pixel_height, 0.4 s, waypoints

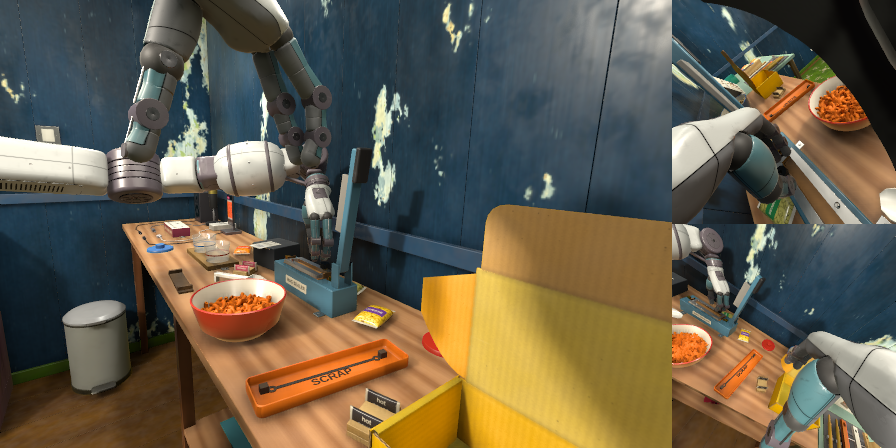R -92 -14 304, 0 100 0, 81 0 59, 119, tips 21 -14 152, 30 130 154, 6 130 155. L -45 220 823, 0 100 1, -33 -1 94, 34, tips 22 -31 153, 33 -85 154, 9 -85 155. Base. Camera 345, 0 18 98, 100 -2 0

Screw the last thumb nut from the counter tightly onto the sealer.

R231144359500500500500t500500500 L295247131498456500500t500500500m500500500 B500500500
